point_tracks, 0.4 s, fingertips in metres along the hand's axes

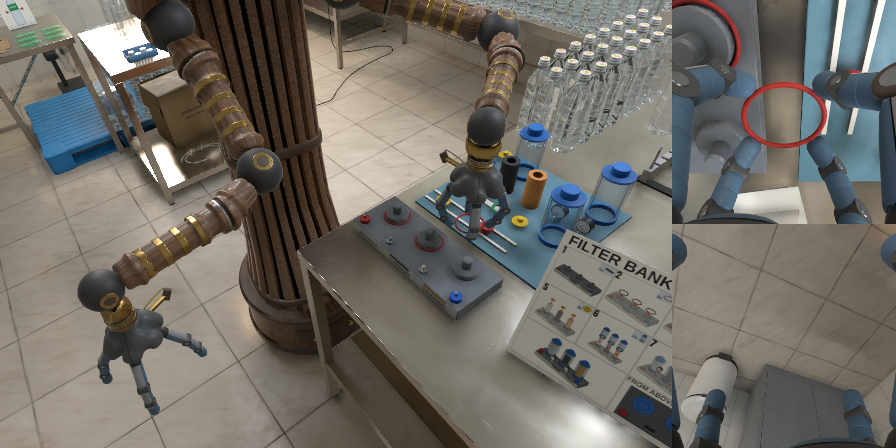R -426 330 1055, 8 72 69, 26 65 -71, 195, tips 0 -110 179, 109 0 179, 0 109 179, -109 0 179. L 344 -7 1155, 8 71 70, 17 -70 70, 74, tips 0 47 179, 47 0 178, 0 -47 178, -47 0 178. Base. Camera 924, -8 -72 -69
0: (133.9, 335.4, 0.973)
1: (154.8, 326.0, 1.132)
2: (152.7, 406.4, 0.979)
3 thumb: (0.000, -0.110, 0.179)
4 index: (0.109, 0.000, 0.179)
5 middle: (0.000, 0.109, 0.179)
6 ring: (-0.109, 0.000, 0.179)
10: (475.1, 184.1, 1.072)
11: (468.1, 207.9, 1.188)
12: (469.4, 233.2, 1.122)
13 thumb: (0.000, 0.047, 0.179)
14 index: (0.047, 0.000, 0.178)
15 middle: (0.000, -0.047, 0.178)
16 ring: (-0.047, 0.000, 0.178)
base: (0.000, 0.000, 0.000)

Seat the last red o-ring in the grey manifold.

0: (133.5, 335.3, 0.973)
1: (154.5, 326.0, 1.132)
2: (152.4, 406.3, 0.979)
10: (474.4, 209.5, 1.002)
11: (467.1, 232.6, 1.117)
12: (468.5, 260.7, 1.052)
16 ring: (-0.046, 0.000, 0.178)
